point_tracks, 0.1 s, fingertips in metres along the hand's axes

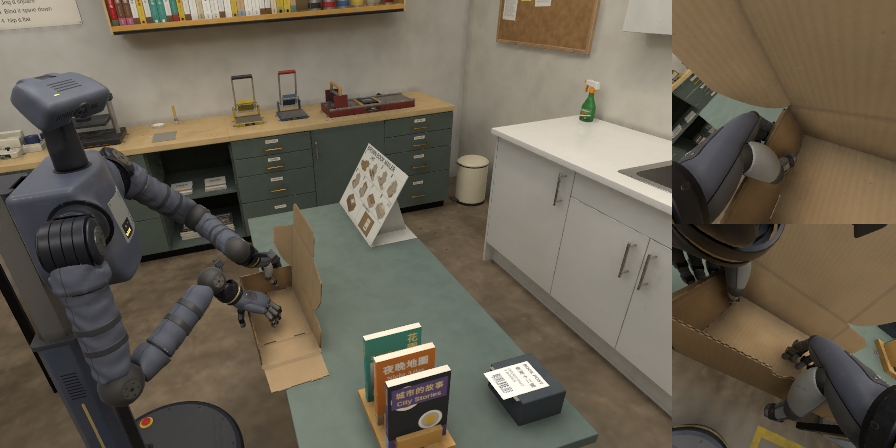R -229 285 1294, 0 82 57, 96 -16 23, 76, tips 15 1 124, 21 91 126, 4 94 123, -12 86 122, -28 88 109. L -196 193 1437, 20 87 45, -37 49 -79, 3, tips 21 -39 121, 20 -62 124, 5 -50 124, -13 -53 122, -27 -55 109. Base. Camera 1664, -6 -88 -47
0: (253.2, 289.3, 1.226)
1: (241.3, 322.7, 1.283)
2: (273.8, 315.8, 1.304)
3 thumb: (0.015, 0.001, 0.124)
4 index: (0.021, 0.091, 0.126)
5 middle: (0.004, 0.094, 0.123)
6 ring: (-0.012, 0.086, 0.122)
7 little: (-0.028, 0.088, 0.109)
10: (265.5, 251.1, 1.383)
11: (273.7, 283.8, 1.428)
12: (277.0, 279.7, 1.446)
13 thumb: (0.021, -0.039, 0.121)
14 index: (0.020, -0.062, 0.124)
15 middle: (0.005, -0.050, 0.124)
16 ring: (-0.013, -0.053, 0.122)
17 little: (-0.027, -0.055, 0.109)
base: (0.000, 0.000, 0.000)

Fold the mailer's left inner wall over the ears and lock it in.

0: (255.0, 292.7, 1.231)
1: (241.8, 325.6, 1.286)
2: (273.6, 319.9, 1.309)
3 thumb: (0.015, 0.002, 0.124)
5 middle: (0.004, 0.090, 0.125)
6 ring: (-0.013, 0.086, 0.122)
10: (267.1, 254.7, 1.389)
11: (275.0, 287.1, 1.435)
12: (277.9, 283.5, 1.451)
13 thumb: (0.017, -0.048, 0.118)
14 index: (0.020, -0.055, 0.123)
15 middle: (0.004, -0.046, 0.122)
16 ring: (-0.013, -0.054, 0.122)
